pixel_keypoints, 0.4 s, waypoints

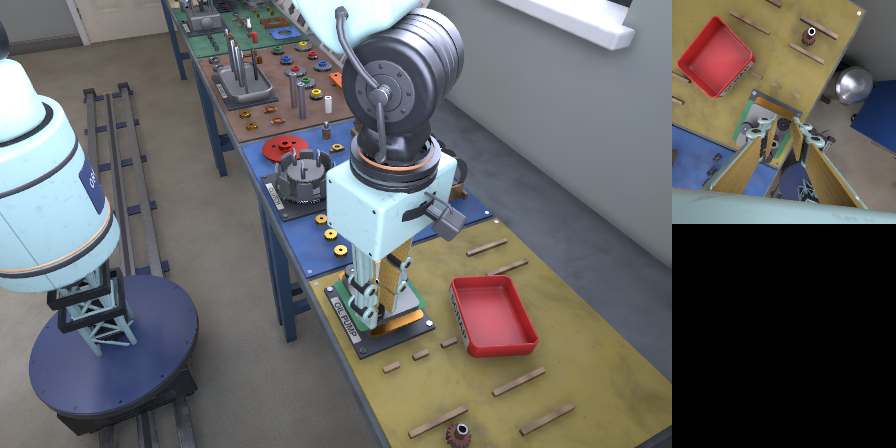R 58 112 603, 0 72 69, -74 46 -48, 28. Camera 584, 0 -72 -69

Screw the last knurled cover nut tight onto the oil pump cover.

R547530501541597509538638491
